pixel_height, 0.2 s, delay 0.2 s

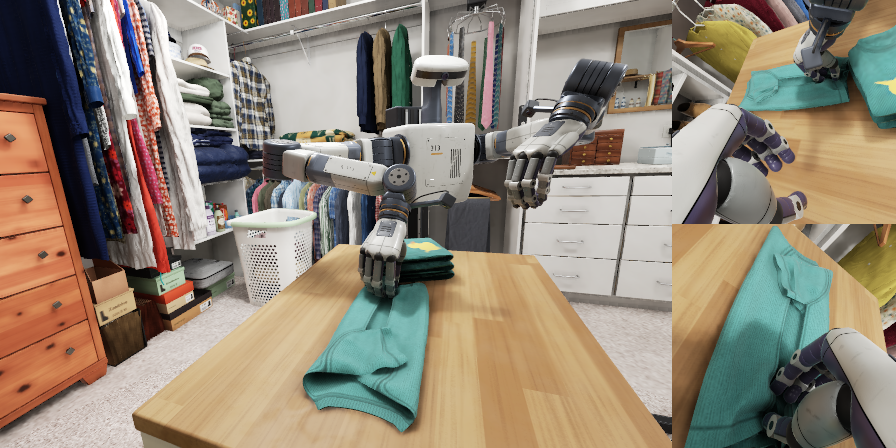R 94 265 554, -1 100 1, -48 0 -88, 16, tips 14 29 125, 21 59 126, 4 60 125, -12 61 121, -28 59 110. L 347 97 545, 0 100 0, 95 0 32, 28, tips 15 -26 124, 21 -69 126, 4 -69 125, -12 -68 121, -28 -71 109. Base. Camera 282, -1 22 98, 100 5 0

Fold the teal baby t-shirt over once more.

R388292013500500500484t500511500i500491500m500491501r500494500l501490500 L529199184500500500500t500500500i500499500r500500500l500500500 B500500500
